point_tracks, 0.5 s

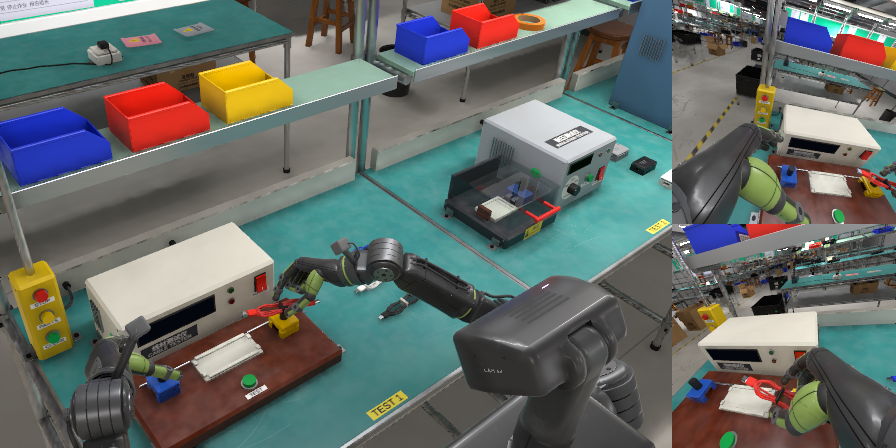R -101 153 1257, -64 76 8, -55 -53 65, 20, tips 15 23 124, 15 71 125, 6 45 63, -10 43 56, -22 42 51. L -296 211 1018, 37 17 91, 84 35 -41, 96, tips 15 12 123, 21 -106 124, 4 -106 125, -13 -107 122, -28 -104 102. Camera 1021, 5 -80 -60
0: (322.6, 254.9, 1.247)
1: (288.1, 308.1, 1.244)
2: (277.9, 295.6, 1.270)
3: (0.015, 0.023, 0.124)
4: (0.015, 0.071, 0.125)
5: (0.006, 0.045, 0.063)
6: (-0.010, 0.043, 0.056)
7: (-0.022, 0.042, 0.051)
10: (91.9, 358.8, 0.909)
11: (173.9, 373.9, 0.994)
12: (120.6, 341.9, 1.042)
13: (0.015, 0.012, 0.123)
14: (0.021, -0.106, 0.124)
15: (0.004, -0.106, 0.125)
16: (-0.013, -0.107, 0.122)
17: (-0.028, -0.104, 0.102)

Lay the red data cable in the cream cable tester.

0: (262.5, 273.5, 1.229)
1: (236.6, 331.7, 1.228)
2: (228.1, 325.0, 1.241)
3: (0.018, 0.048, 0.117)
4: (0.018, 0.046, 0.118)
5: (0.006, 0.044, 0.063)
10: (91.5, 359.1, 0.909)
11: (173.5, 374.2, 0.994)
12: (120.2, 342.1, 1.042)
